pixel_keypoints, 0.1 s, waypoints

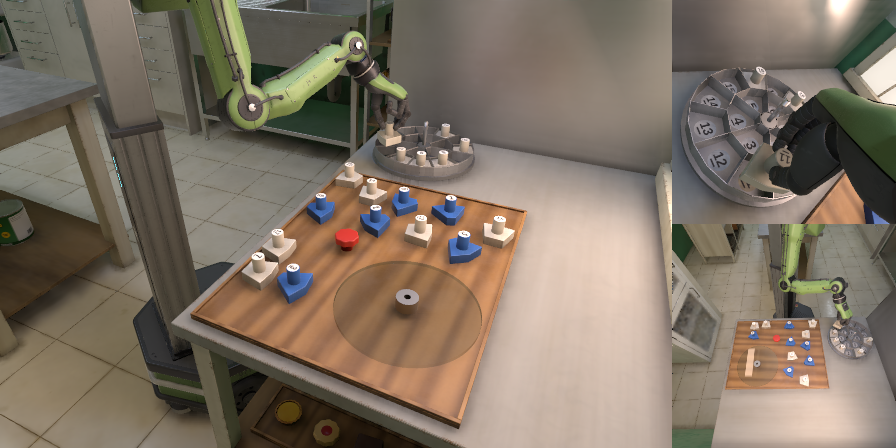R 134 -252 1195, 3 84 55, 99 -9 9, 15, tips 15 31 124, 24 62 125, 6 62 125, -10 42 56. Base. Camera 568, -1 -83 -56

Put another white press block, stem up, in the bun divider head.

R552289508547359508554358507t501514496i499493498m500492497r500499500 B500500500
